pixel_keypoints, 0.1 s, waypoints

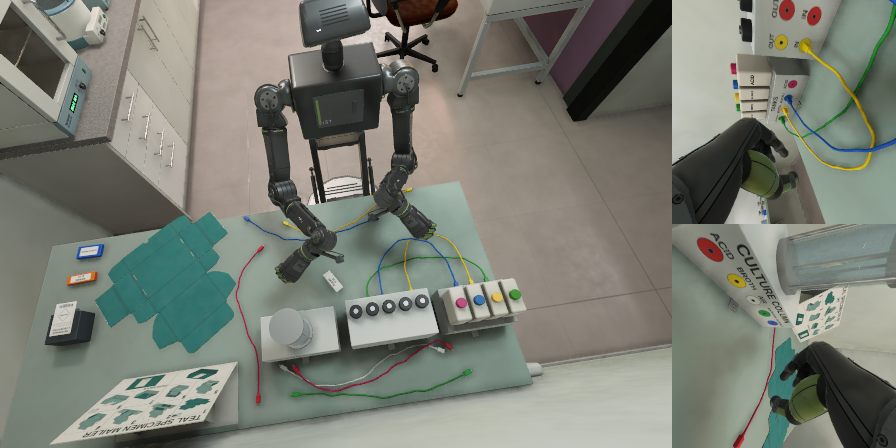R -179 161 1098, -58 8 81, -37 86 -36, 13, tips 15 27 124, 15 67 125, 7 43 74, -10 41 66, -22 39 59. L 326 17 1117, 72 6 69, -32 -85 41, 13, tips 16 -27 125, 15 -66 126, 6 -43 74, -10 -40 66, -22 -39 60. Base. Camera 1175, -7 -42 -91

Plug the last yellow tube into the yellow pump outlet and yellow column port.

R465568500450558501445575498t500500500i500500500m500500500r500500500l500500499 L571502500587497502593513498t500500500i500500500m500500500r500499499l500500500 B394500499
